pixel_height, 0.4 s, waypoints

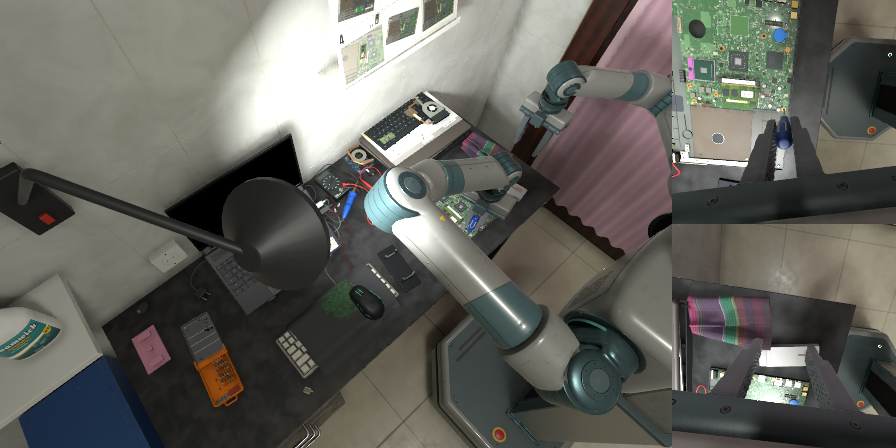R 545 984 786, 0 100 0, 64 0 -77, 60. L 346 1017 532, 0 100 -1, 79 -1 -61, 19. Base. Camera 1131, -5 88 47, 100 5 0

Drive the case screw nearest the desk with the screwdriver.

R526144147 L471223114500383500481 B500500500
